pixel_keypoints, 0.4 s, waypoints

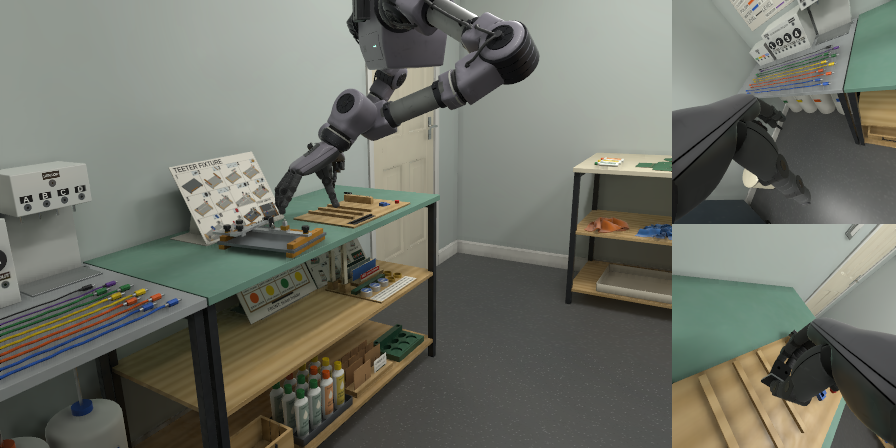R -17 -179 2226, 5 96 26, 10 -26 96, 25, tips 15 26 124, 22 66 125, 5 67 125, -12 42 56, -28 40 51. L -59 -42 1184, 4 97 26, 98 -8 15, 96, tips 15 12 123, 26 -105 124, 5 -106 125, -16 -106 122, -40 -102 103. Base. Camera 541, -4 -97 -26

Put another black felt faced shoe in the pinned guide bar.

R470396448473444452471441446t502517495i499491497m500492497r500499500l500500500 L469387500498467500445473500 B500500500
